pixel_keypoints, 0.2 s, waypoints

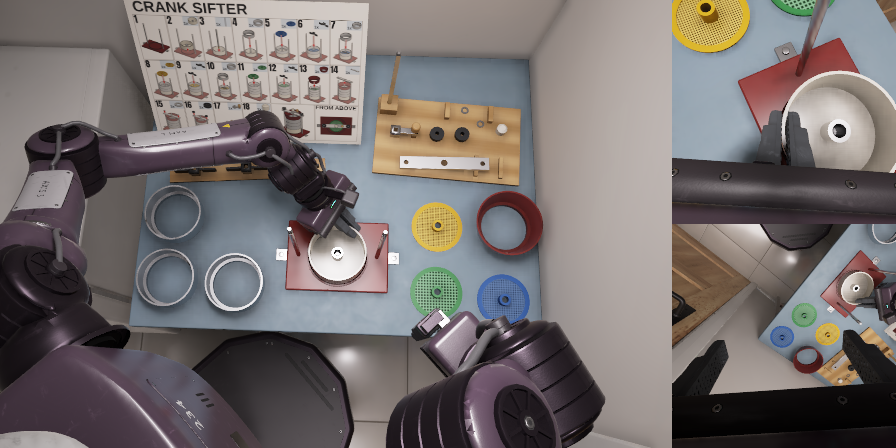R 128 153 568, 0 24 97, -66 -73 18, 110. L 30 10 1089, 49 48 73, -52 83 -20, 4. Base. Camera 1109, 0 -24 -97

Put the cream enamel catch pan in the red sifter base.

R658730500672802500582652500 L483456500509518498520493500 B500500501
